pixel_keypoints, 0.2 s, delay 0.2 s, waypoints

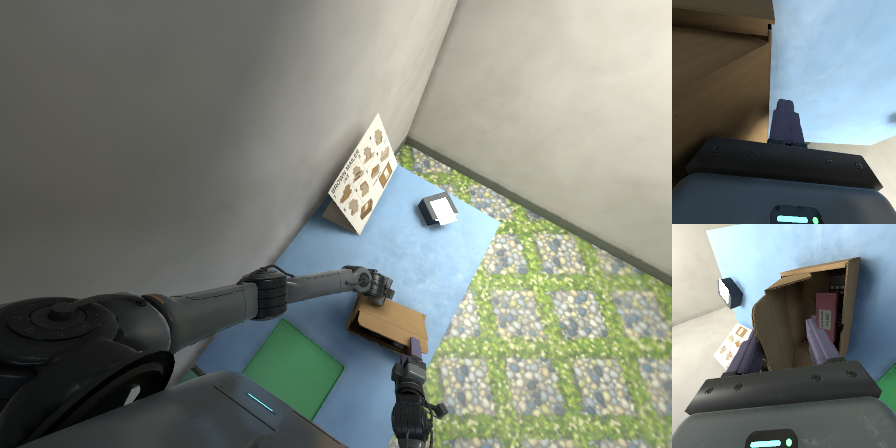R 219 375 758, 26 -31 91, -29 88 38, 60. L 189 260 967, 37 35 86, 42 -89 18, 0. Base. Camera 1878, 0 -36 -93

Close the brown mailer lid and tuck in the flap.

R572741500574684515571691485 L542595501550597501548605501 B500500500
